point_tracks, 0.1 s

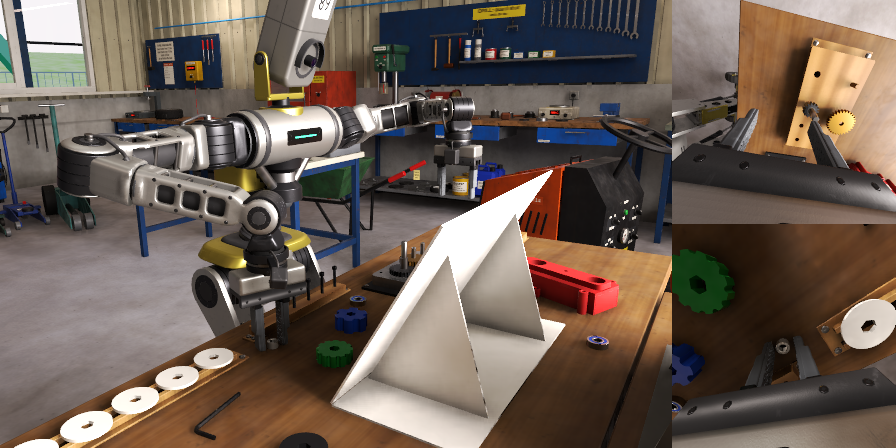R -104 185 890, 3 97 25, -85 15 -50, 28. L 308 -81 1419, 2 97 24, 80 13 -59, 70. Base. Camera 412, -2 -97 -25
0: (266.1, 267.2, 0.860)
1: (283.9, 334.2, 0.903)
2: (256.6, 341.9, 0.878)
10: (457.1, 144.2, 1.389)
11: (472.0, 193.1, 1.392)
12: (439.4, 189.5, 1.445)
base: (0.000, 0.000, 0.000)

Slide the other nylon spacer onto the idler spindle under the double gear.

0: (266.1, 267.1, 0.860)
1: (276.0, 336.3, 0.895)
2: (264.7, 339.5, 0.885)
